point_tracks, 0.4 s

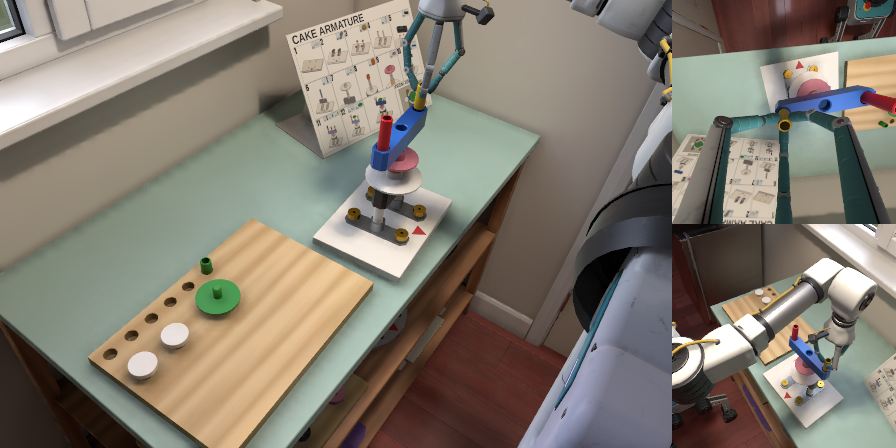R 167 -258 1059, -10 73 68, -94 15 -31, 15, tips 0 -13 198, 13 7 199, -13 7 199. Base. Camera 830, 7 -73 -69
0: (436.7, 26.9, 0.978)
1: (430.6, 87.0, 1.064)
2: (414.1, 88.4, 1.054)
3: (0.000, -0.013, 0.198)
4: (0.013, 0.007, 0.199)
5: (-0.013, 0.007, 0.199)
base: (0.000, 0.000, 0.000)

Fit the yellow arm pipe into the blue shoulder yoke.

0: (434.9, 36.0, 0.989)
1: (425.7, 95.1, 1.073)
2: (416.0, 96.0, 1.067)
3: (0.000, -0.004, 0.196)
4: (0.001, 0.001, 0.194)
5: (0.000, 0.000, 0.194)
